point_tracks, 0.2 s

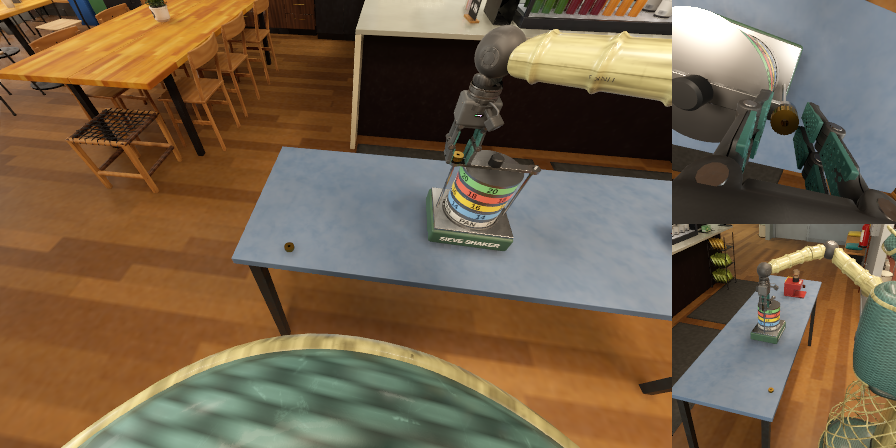R 315 -182 711, 0 64 77, -99 -11 9, 36. Base. Camera 702, 0 -64 -77
0: (476.3, 107.1, 0.619)
1: (469.2, 153.1, 0.709)
2: (446.6, 151.1, 0.714)
base: (0.000, 0.000, 0.000)

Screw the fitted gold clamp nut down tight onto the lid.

0: (476.5, 107.0, 0.619)
1: (469.4, 152.9, 0.709)
2: (446.8, 151.1, 0.713)
